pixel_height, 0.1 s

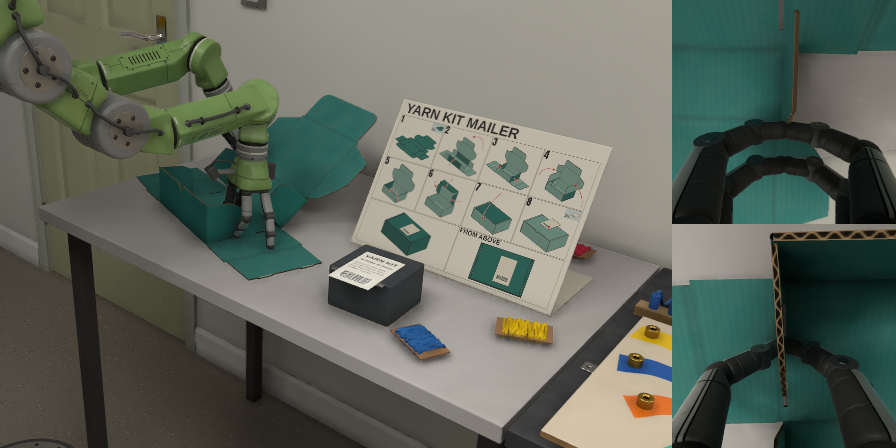R -151 626 1402, -9 100 -5, -54 -1 84, 0, tips 18 -7 145, 18 7 147, -18 74 147, -18 -76 145. L -167 552 1676, 40 88 25, -54 0 84, 0, tips 18 6 130, 18 -3 130, -18 -4 130, -18 6 129. Base. Camera 642, 2 40 92, 100 -5 0

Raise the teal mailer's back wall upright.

R242237000498501502500t500512494i500494499m500500500r500502501 L238150090503500496500t500488491i500519485m500521484r500479486 B500500500
